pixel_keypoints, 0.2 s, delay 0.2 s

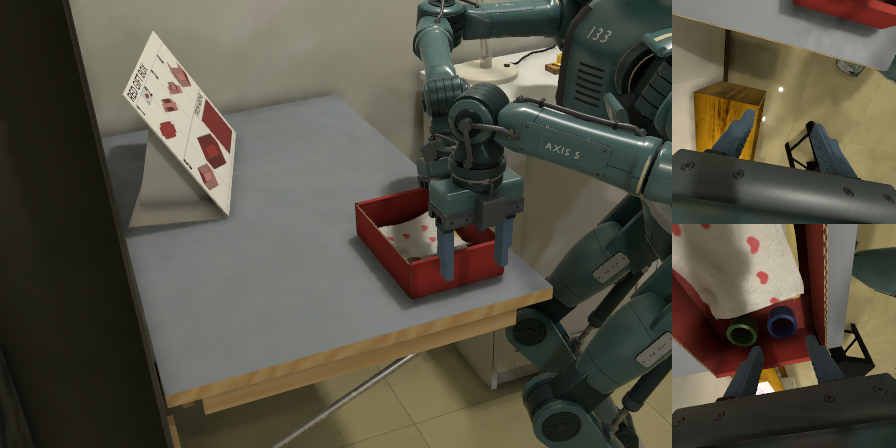R 203 5 1249, 16 96 21, 94 -22 27, 52. L 182 51 1024, 6 87 49, 94 -22 27, 69. Base. Camera 1488, -7 -87 -49

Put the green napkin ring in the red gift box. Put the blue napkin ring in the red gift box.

R604345506590463507637446509 B500500500
